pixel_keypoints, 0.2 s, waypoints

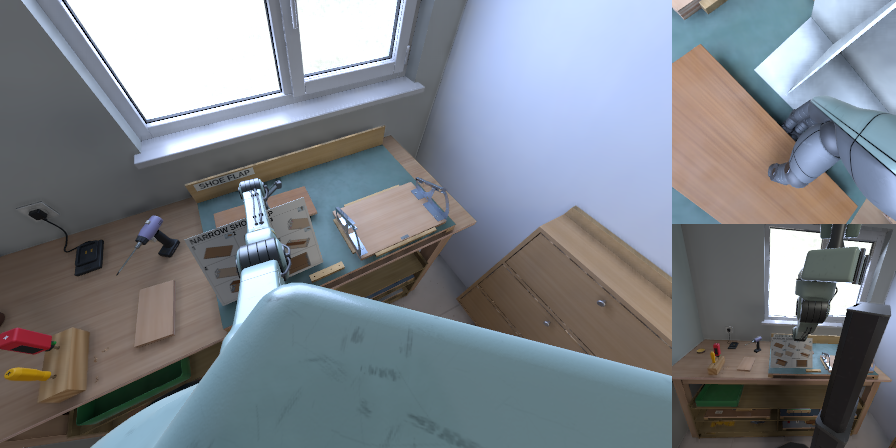R -283 -5 1049, -36 1 93, 42 89 16, 46, tips 20 23 149, 31 89 150, 8 88 149, -13 48 80. Base. Head -75 55. Camera 934, 0 -58 -82

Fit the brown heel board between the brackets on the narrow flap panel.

R435495503427483502435508503t500500500i500499500m500501500r500500501 B500500500 E500500
